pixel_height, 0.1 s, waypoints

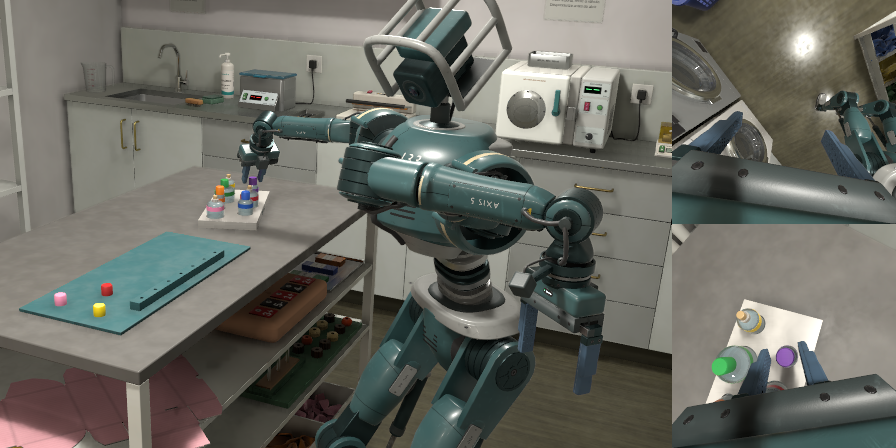R -224 621 2252, -23 86 45, 89 0 46, 39. L 312 502 943, 0 100 0, -39 0 92, 110. Base. Camera 706, 1 32 95, 100 -4 0

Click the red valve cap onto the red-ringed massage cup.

R252173097500500500500 L552362203 B500501500
